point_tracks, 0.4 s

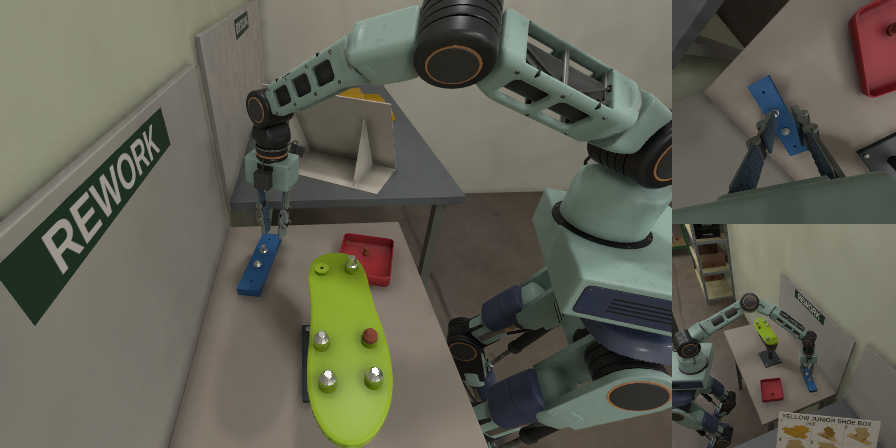R -143 7 808, -8 79 60, 94 26 -21, 30. Base. Camera 576, 2 -81 -58
0: (271.8, 181.0, 0.735)
1: (263.5, 223.0, 0.813)
2: (282.9, 228.6, 0.802)
base: (0.000, 0.000, 0.000)

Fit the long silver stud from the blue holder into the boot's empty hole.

0: (255.3, 187.9, 0.748)
1: (251.5, 230.1, 0.824)
2: (270.5, 234.6, 0.812)
